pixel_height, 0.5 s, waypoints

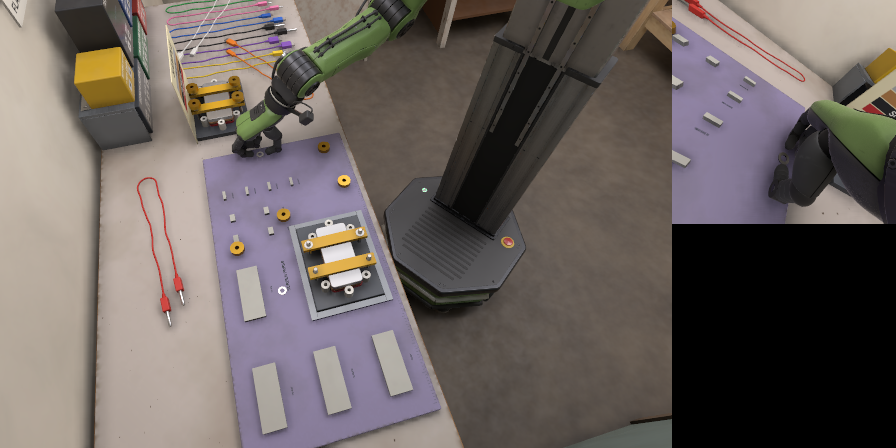R -169 722 609, -1 100 0, -98 -1 -22, 13, tips 18 27 107, 17 67 108, 6 44 74, -10 41 66. Base. Camera 728, 0 86 51, 100 -1 0

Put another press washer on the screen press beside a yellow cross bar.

R259154005500500500492t500505500i501492500m500500500r500500500 B500500500
